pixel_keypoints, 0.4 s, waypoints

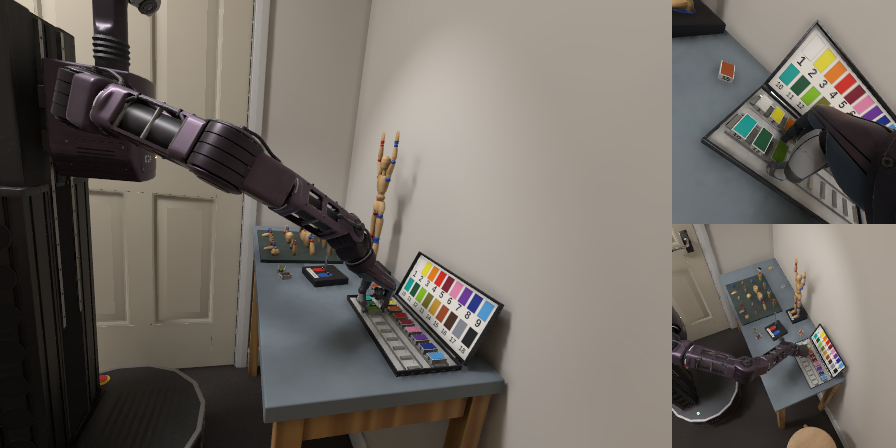R 85 187 695, -12 97 23, 96 5 28, 18, tips 12 17 104, 12 60 106, 6 37 53, -9 35 47, -18 35 43. Base. Camera 345, 12 -97 -22

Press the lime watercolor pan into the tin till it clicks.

R537539485519615484539614487t500496500i501506500m500500507r500499505l500498504 B500500500
